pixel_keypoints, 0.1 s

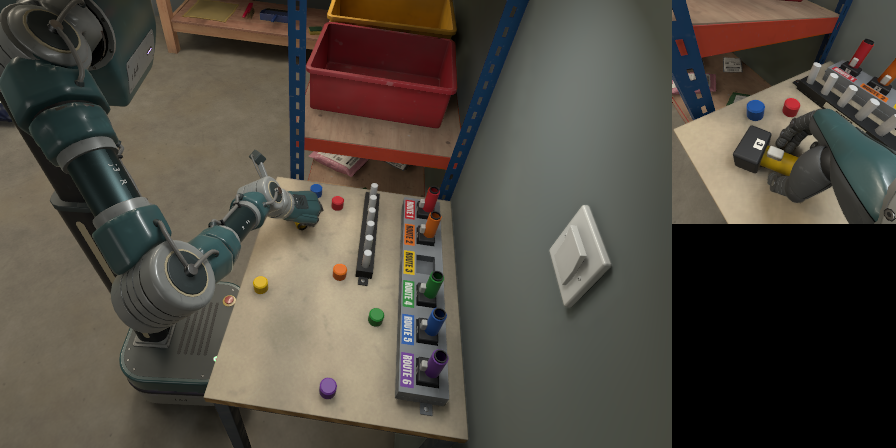R -94 -26 1032, -20 32 93, 94 -22 27, 33, tips 15 22 124, 24 70 125, 6 69 125, -10 41 66, -22 39 59. Base. Camera 786, 7 -66 -75

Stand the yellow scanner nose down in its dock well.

R468458504452487504471482502t500502500i500496500m500495500r500500499l500500500
